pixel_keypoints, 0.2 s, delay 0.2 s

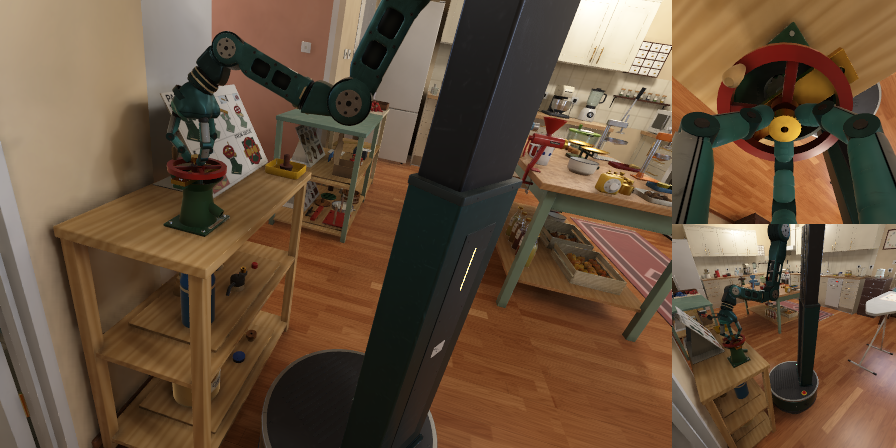R -319 -154 822, -15 89 43, 98 6 21, 22, tips 0 -19 151, 17 10 152, -17 10 152. Base. Camera 438, 15 -89 -43

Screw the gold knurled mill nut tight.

R360318499350397496373400502t500497500i502502500m497502500 B500500500
